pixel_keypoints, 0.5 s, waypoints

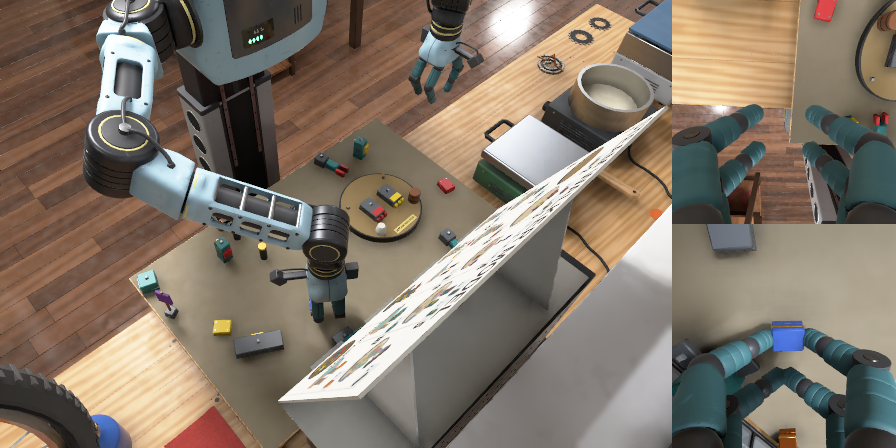R -19 145 971, -2 59 81, -15 -80 58, 19, tips 18 -14 130, 19 21 131, -19 4 127, -19 -5 127. L 205 -287 1133, -2 58 81, -71 56 -42, 34, tips 18 25 131, 19 -25 131, -19 -25 131, -19 25 131. Base. Camera 1796, 2 -58 -81

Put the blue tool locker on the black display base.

R510481560512542562503532547t500526486i500458475m500472480r500527480 L606222500587305499605286501t500500500i500500500m500500500r500500500 B500500500
